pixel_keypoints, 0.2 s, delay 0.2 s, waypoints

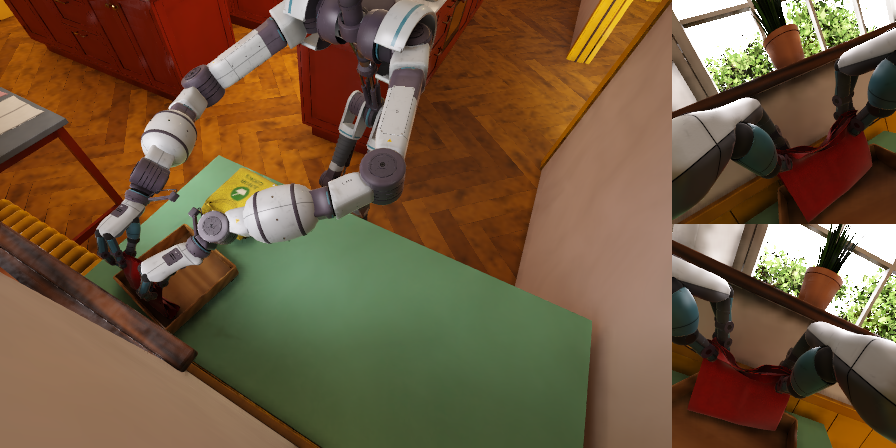R -600 103 903, -12 92 38, -46 28 -84, 0, tips 21 46 155, 30 66 156, 6 64 156. L -491 173 859, -50 68 54, 55 -23 80, 0, tips 21 -44 154, 29 -63 155, 6 -64 155. Base. Camera 974, 2 -58 -82

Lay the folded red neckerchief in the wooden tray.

R291493524300549523293553523t502527491i499485494m501490495 L336553524330589524322593524t503477492i500515494m501507497 B499500500
